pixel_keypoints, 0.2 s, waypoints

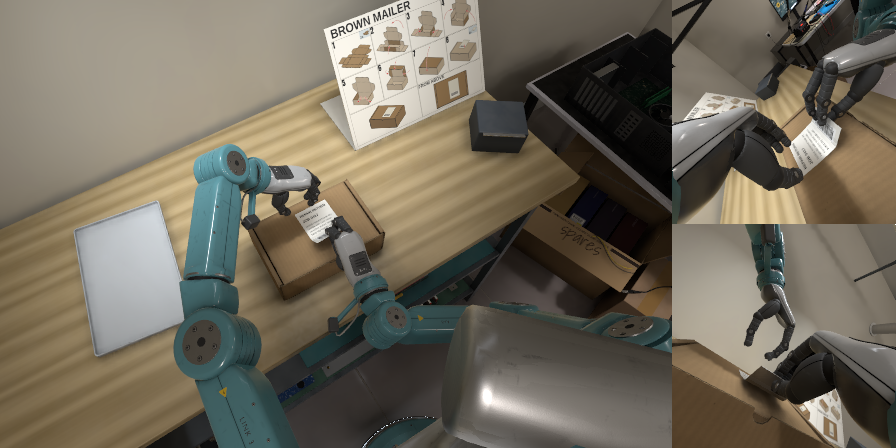R -7 20 909, -35 -36 87, -14 -89 -42, 0, tips 15 39 123, 22 52 125, 5 56 126. L -77 -39 911, 5 45 89, -86 47 -19, 36, tips 15 -21 124, 21 -72 126, 4 -73 125. Base. Camera 913, -1 -49 -87

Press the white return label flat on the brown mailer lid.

R518550500497526504494501496t500488501i500513500m500509500 L466413522458474516485455519t500501500i500500500m500500501 B500500500
